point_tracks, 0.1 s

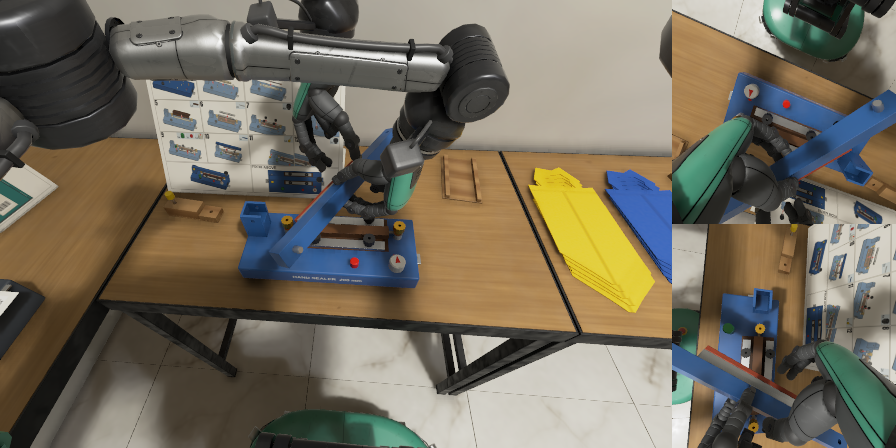R 2 -104 442, 46 80 39, -66 1 75, 56, tips 15 11 125, 24 82 126, 7 82 125, -10 40 62, -22 39 58. L 14 -52 429, -72 -5 69, -44 -74 -50, 21, tips 15 -31 124, 23 -66 125, 7 -67 126, -10 -43 56, -22 -42 51. Base. Head 4 43. Camera 494, -1 -61 -79
0: (297.3, 79.1, 0.395)
1: (353.8, 151.1, 0.413)
2: (321.2, 160.4, 0.470)
3: (0.015, 0.011, 0.125)
4: (0.024, 0.082, 0.126)
5: (0.007, 0.082, 0.125)
6: (-0.010, 0.040, 0.062)
7: (-0.022, 0.039, 0.058)
10: (417.2, 184.5, 0.346)
11: (338.3, 177.2, 0.419)
12: (349.7, 199.0, 0.440)
13: (0.015, -0.031, 0.124)
14: (0.023, -0.066, 0.125)
15: (0.007, -0.067, 0.126)
16: (-0.010, -0.043, 0.056)
17: (-0.022, -0.042, 0.051)
base: (0.000, 0.000, 0.000)
head: (0.077, 0.746)

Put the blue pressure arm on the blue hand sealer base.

0: (295.0, 68.2, 0.387)
1: (351.0, 142.7, 0.409)
2: (321.0, 152.1, 0.460)
3: (0.015, 0.016, 0.125)
4: (0.023, 0.080, 0.126)
5: (0.007, 0.080, 0.125)
6: (-0.010, 0.040, 0.066)
7: (-0.021, 0.039, 0.060)
10: (394.2, 180.4, 0.348)
11: (318.9, 179.5, 0.421)
12: (333.7, 200.4, 0.443)
13: (0.015, -0.030, 0.124)
14: (0.024, -0.067, 0.125)
15: (0.007, -0.067, 0.125)
16: (-0.010, -0.041, 0.056)
17: (-0.021, -0.041, 0.052)
